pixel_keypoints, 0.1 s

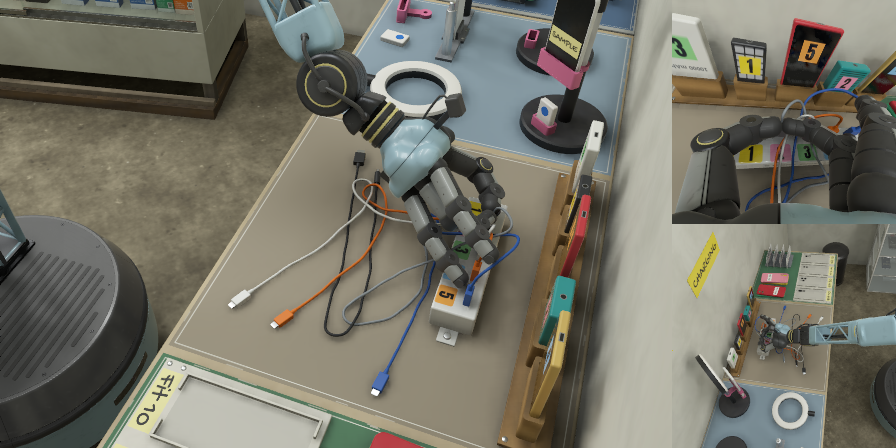R 208 -8 896, 77 64 2, -44 55 -71, 0, tips 0 -14 157, 30 100 174, 0 7 160, -30 99 175. Camera 721, -1 -68 -73

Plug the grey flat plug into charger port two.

R586406502657485504652500499t500496501i500516490m500509500r500521486
